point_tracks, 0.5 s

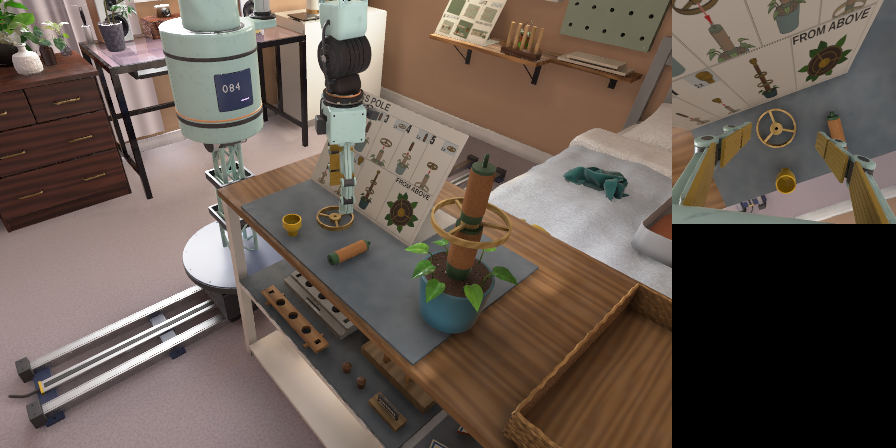R 12 -80 1095, -2 80 60, 19 59 -79, 123. Camera 698, 2 -80 -60
0: (340.7, 148.9, 1.023)
1: (334.3, 177.4, 1.151)
2: (345.5, 207.3, 1.039)

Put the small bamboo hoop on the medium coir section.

0: (335.8, 156.6, 1.054)
1: (329.2, 183.3, 1.181)
2: (340.9, 213.2, 1.070)
